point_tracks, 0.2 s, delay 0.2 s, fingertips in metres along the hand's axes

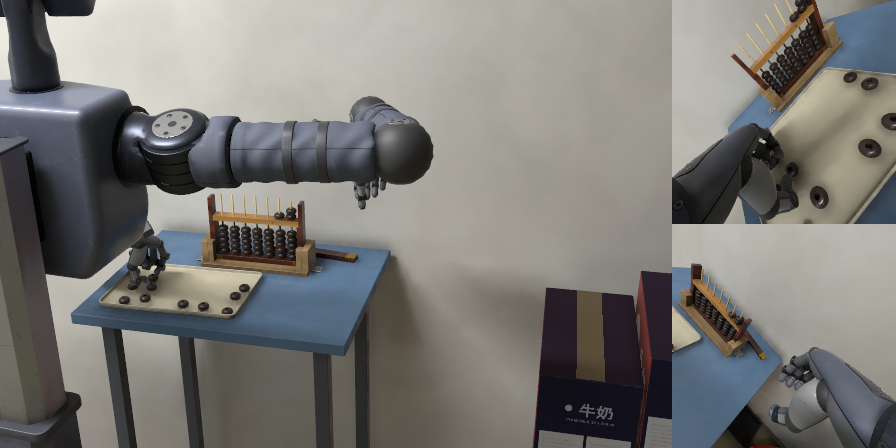R 51 -53 1731, 2 92 39, 1 -39 92, 33, tips 15 23 125, 21 71 125, 4 71 126, -12 72 122, -28 73 109. L -395 119 1862, 2 92 39, -49 35 -80, 15, tips 17 -26 107, 18 -67 108, 7 -43 74, -10 -41 66, -21 -39 59. Camera 1707, -2 -92 -39
0: (360.0, 138.2, 1.684)
1: (360.8, 201.2, 1.706)
2: (360.3, 191.4, 1.755)
3 thumb: (0.015, 0.023, 0.125)
4 index: (0.021, 0.071, 0.125)
5 middle: (0.004, 0.071, 0.126)
6 ring: (-0.012, 0.072, 0.122)
7 little: (-0.028, 0.073, 0.109)
10: (143.5, 227.3, 1.815)
11: (144.0, 282.3, 1.848)
12: (154.7, 275.8, 1.876)
13 thumb: (0.017, -0.026, 0.107)
14 index: (0.018, -0.067, 0.108)
15 middle: (0.007, -0.043, 0.074)
16 ring: (-0.010, -0.041, 0.066)
17 little: (-0.021, -0.039, 0.059)

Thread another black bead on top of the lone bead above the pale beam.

0: (359.8, 138.2, 1.684)
1: (360.7, 201.2, 1.706)
2: (360.2, 191.4, 1.755)
5 middle: (0.004, 0.071, 0.125)
10: (144.6, 240.3, 1.826)
11: (145.0, 294.8, 1.859)
12: (155.7, 288.1, 1.886)
15 middle: (0.006, -0.043, 0.073)
16 ring: (-0.010, -0.040, 0.065)
